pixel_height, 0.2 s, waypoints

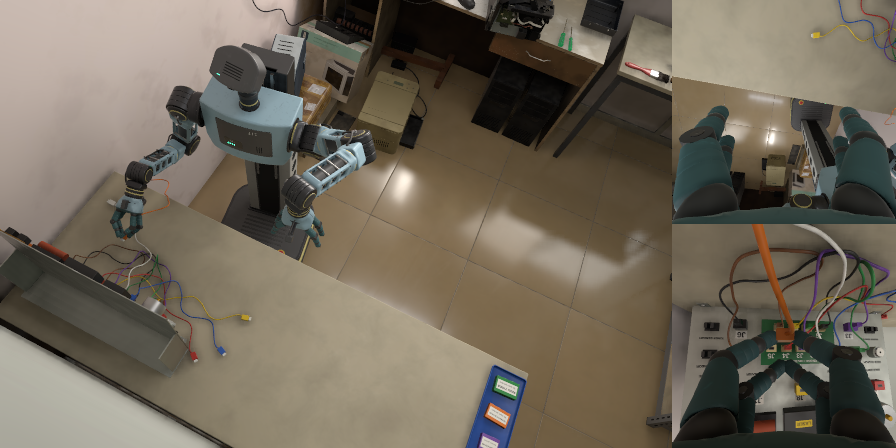R -604 1594 754, -25 54 -80, 95 0 -30, 12, tips 19 -13 130, 19 15 131, -19 6 130, -19 -4 131. L -2 1269 626, 0 100 0, -96 0 28, 112, tips 19 66 131, 19 -66 131, -19 -66 131, -19 66 131. Base. Camera 1730, 8 89 46, 100 -8 0

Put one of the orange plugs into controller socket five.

R104244165496506502488t499521490i501465479m500469478r500532476 L297231461
